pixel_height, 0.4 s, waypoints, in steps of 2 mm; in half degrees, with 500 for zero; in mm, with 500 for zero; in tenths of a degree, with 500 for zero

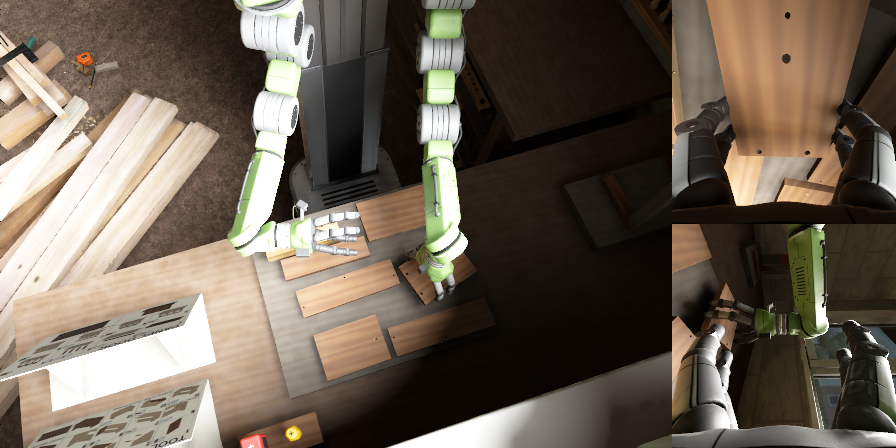R 18 1157 450, 100 0 1, 0 -100 0, 126, tips 18 -75 146, 18 74 147, -18 74 147, -18 -74 147. L 217 1330 403, 0 100 1, 54 1 -84, 113, tips 18 65 148, 18 -64 147, -18 -64 147, -18 64 147. Base. Camera 2208, -2 92 38, 100 2 0

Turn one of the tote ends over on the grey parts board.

R352234526t500499500i500500500m500500500r500501500 L427276429500500499485t500452497i500570488m500570488r500430488 B500500500
